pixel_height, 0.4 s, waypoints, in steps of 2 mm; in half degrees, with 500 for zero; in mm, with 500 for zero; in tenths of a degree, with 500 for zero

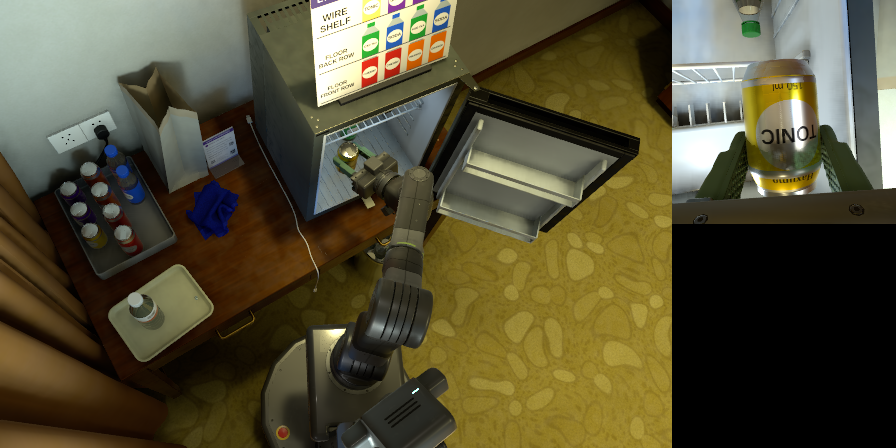R 132 1209 684, -65 29 71, -74 0 -68, 52. Base. Camera 2343, 8 92 38, 100 -9 0

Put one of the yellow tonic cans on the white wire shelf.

R330126566500500500494
